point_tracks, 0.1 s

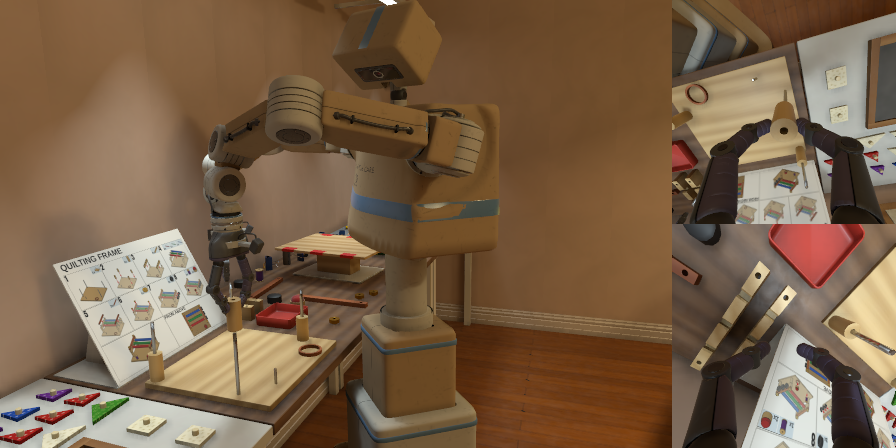R -311 145 1553, 6 99 9, 26 7 -96, 30, tips 0 -24 146, 0 23 146. L -201 155 1075, 3 98 19, -56 17 -81, 23, tips 0 20 145, 0 -19 146. Base. Camera 548, -3 -98 -18
0: (221.5, 232.1, 1.542)
1: (224.3, 272.8, 1.577)
2: (225.5, 275.6, 1.529)
3: (0.000, -0.024, 0.146)
4: (0.000, 0.023, 0.146)
10: (227.8, 242.5, 1.052)
11: (224.1, 305.6, 1.057)
12: (239.8, 299.2, 1.092)
13: (0.000, 0.020, 0.145)
14: (0.000, -0.019, 0.146)
base: (0.000, 0.000, 0.000)

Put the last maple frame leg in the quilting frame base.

0: (222.6, 239.2, 1.603)
1: (226.0, 278.7, 1.634)
2: (221.6, 281.4, 1.583)
4: (0.000, 0.024, 0.146)
10: (227.9, 242.5, 1.052)
11: (227.0, 304.4, 1.063)
12: (237.3, 300.2, 1.086)
13: (0.000, 0.009, 0.141)
14: (0.000, -0.002, 0.140)
